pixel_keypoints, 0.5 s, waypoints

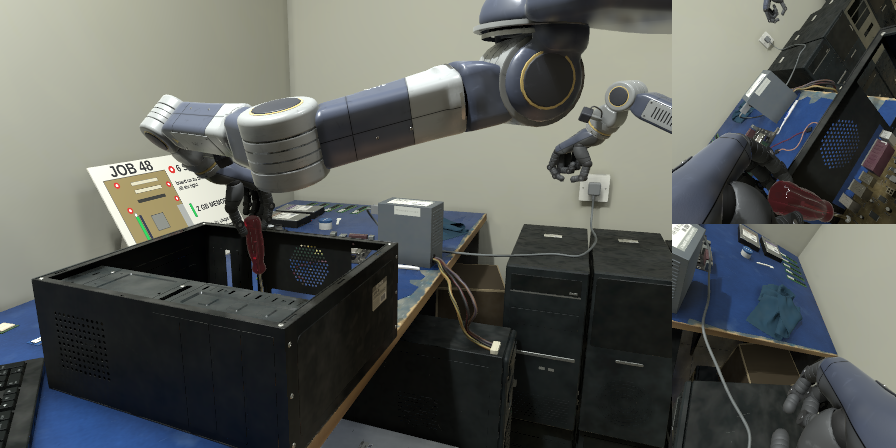R 567 -100 1298, 2 97 23, -54 -19 82, 8, tips 18 31 106, 18 63 108, 7 43 74, -10 40 66, -22 39 60. L -153 4 959, 4 91 41, -74 31 -60, 22, tips 15 -29 124, 20 -69 125, 3 -65 125, -13 -62 121, -28 -65 109. Base. Camera 411, -2 -97 -24

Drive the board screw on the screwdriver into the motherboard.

R733364500735439498723437502t500500500i499500500m499500500r500500499l500500500 L406407502408504509423499494t504464484i499528489m502510495r500500500l500499500 B500500500
